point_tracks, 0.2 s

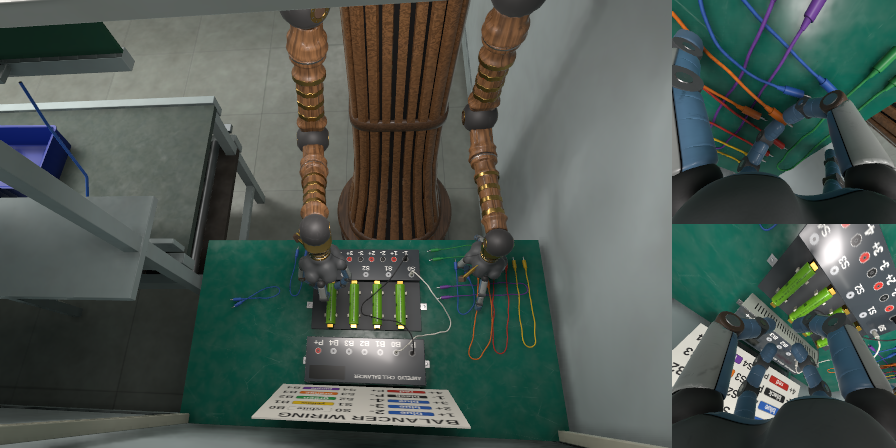R -27 185 1263, 9 60 79, 99 -1 -11, 40, tips 0 -30 179, 30 0 179, 0 29 179, -29 0 179. L 496 165 1452, 10 39 91, -99 -8 14, 5, tips 0 12 161, 129 0 170, 0 -13 161, -125 0 173. Base. Camera 1466, -10 -39 -92
0: (321.5, 263.1, 1.167)
1: (316.4, 283.7, 1.266)
2: (335.9, 283.9, 1.259)
3: (0.000, -0.030, 0.179)
4: (0.030, 0.000, 0.179)
5: (0.000, 0.029, 0.179)
6: (-0.029, 0.000, 0.179)
10: (484.4, 259.3, 1.342)
11: (472.8, 269.7, 1.454)
12: (480.1, 270.4, 1.450)
13: (0.000, 0.012, 0.161)
14: (0.129, 0.000, 0.170)
15: (0.000, -0.013, 0.161)
16: (-0.125, 0.000, 0.173)
base: (0.000, 0.000, 0.000)

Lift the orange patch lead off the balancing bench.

0: (321.5, 263.1, 1.168)
1: (316.4, 283.8, 1.266)
2: (335.8, 283.9, 1.259)
4: (0.029, 0.000, 0.179)
5: (0.000, 0.030, 0.179)
6: (-0.030, 0.000, 0.179)
10: (485.8, 257.6, 1.325)
11: (474.6, 268.2, 1.437)
12: (480.6, 268.7, 1.434)
13: (0.000, 0.001, 0.152)
14: (0.121, 0.000, 0.175)
15: (0.000, 0.005, 0.147)
16: (-0.118, 0.000, 0.176)
